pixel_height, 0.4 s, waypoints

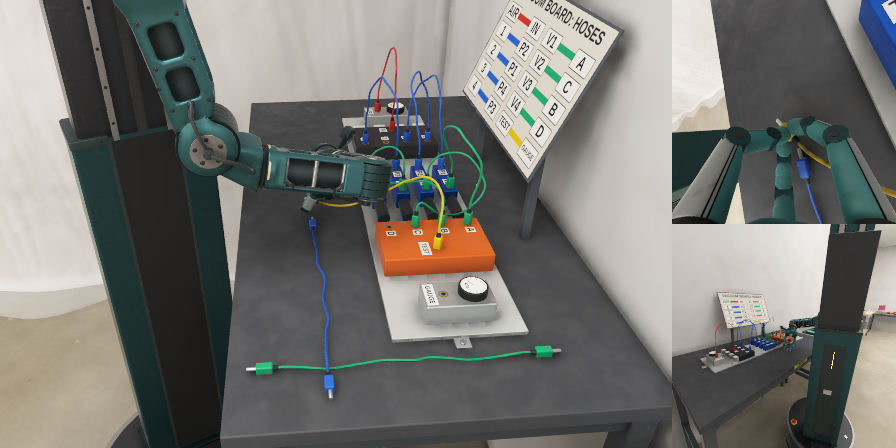R -49 604 1039, -28 77 58, 55 62 -56, 1, tips 0 0 145, 11 7 151, -11 7 151. Base. Camera 647, 0 54 84, 100 0 0

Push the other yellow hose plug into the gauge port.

R333195066497489433530t500512491i462481465m538480463 B500500500
